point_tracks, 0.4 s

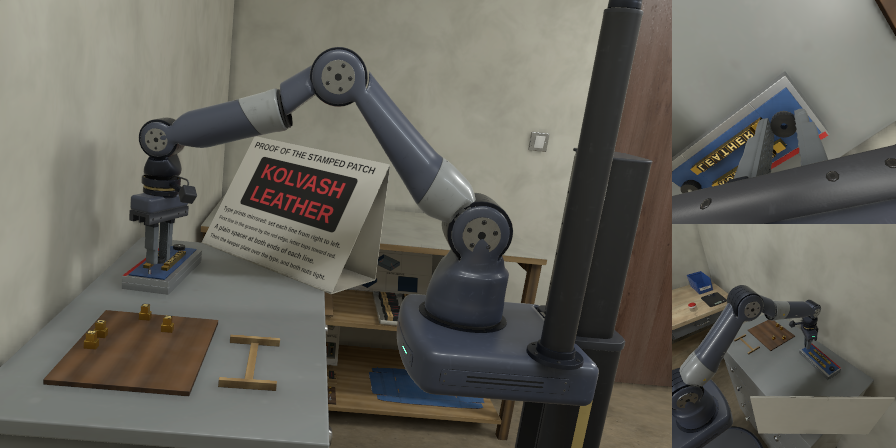R -338 59 1142, -11 97 23, -41 17 -90, 24. Base. Camera 1379, 11 -97 -23
0: (159.8, 192.5, 1.114)
1: (164.9, 251.8, 1.162)
2: (149.3, 256.9, 1.122)
base: (0.000, 0.000, 0.000)

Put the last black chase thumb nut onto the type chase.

0: (151.0, 195.5, 1.112)
1: (153.6, 255.0, 1.157)
2: (143.1, 259.5, 1.124)
